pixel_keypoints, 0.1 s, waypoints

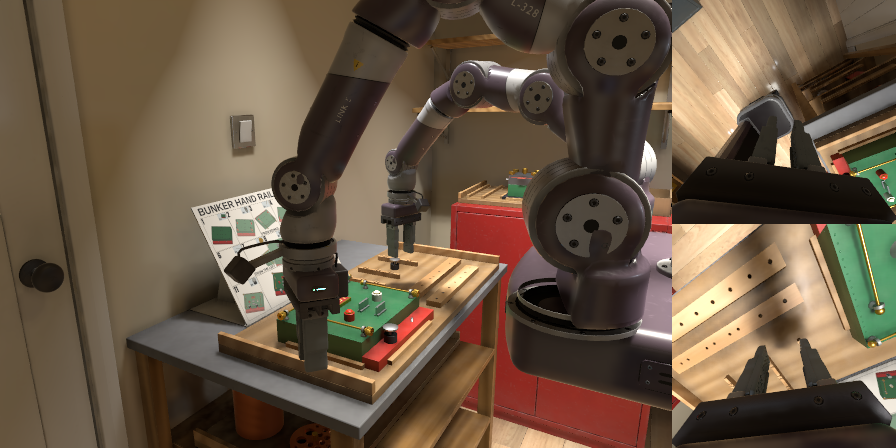R 164 66 1241, 2 97 24, -79 17 -59, 44. L -30 168 629, 3 97 24, -30 -22 93, 22. Base. Camera 494, -3 -97 -24

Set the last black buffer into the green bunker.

R564467497 L472563494471684495479708495 B511476499
